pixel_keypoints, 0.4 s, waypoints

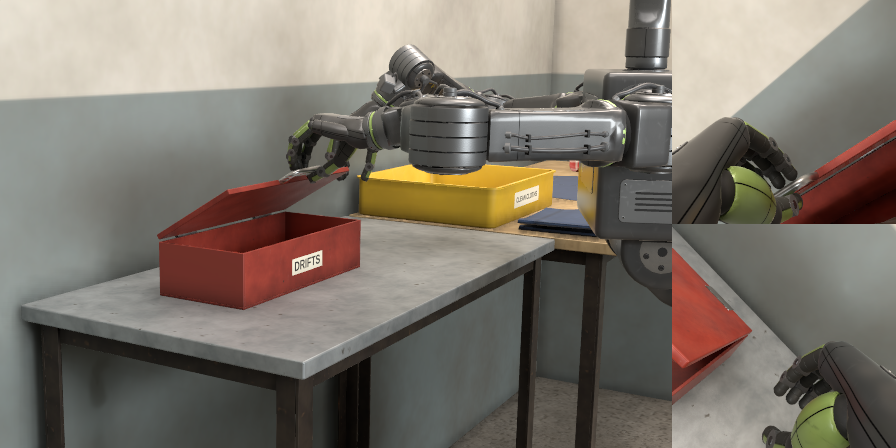R 31 -94 1833, -1 99 17, -95 -6 30, 30, tips 15 24 124, 21 69 126, 4 69 125, -12 70 122, -28 72 109. L -43 -88 1588, -55 72 43, 68 68 -27, 11, tips 15 -33 125, 21 -59 125, 4 -59 125, -13 -59 121, -28 -62 109. Base. Camera 383, 1 -98 -18

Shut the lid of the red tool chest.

R516325500530423500501421500t500499500i500500499m500500500r499500500l500500500 L531399498493487499482470498t500499499i500499500m500500500r500500501l500500500 B500500500
